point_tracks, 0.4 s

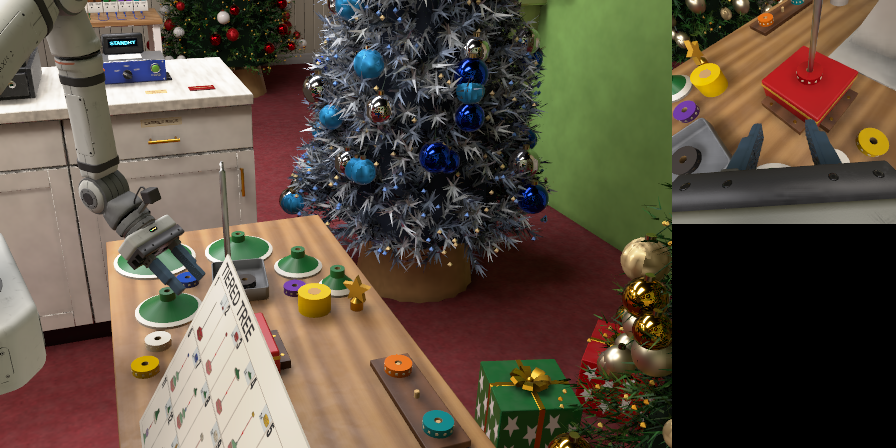R -266 101 1243, 69 72 -5, -45 37 -81, 48. Camera 1429, 0 -91 -41
0: (141.8, 230.7, 1.249)
1: (198.4, 270.8, 1.271)
2: (174.9, 287.5, 1.216)

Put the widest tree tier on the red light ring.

0: (130.1, 211.2, 1.330)
1: (183.5, 249.2, 1.352)
2: (160.9, 263.9, 1.297)
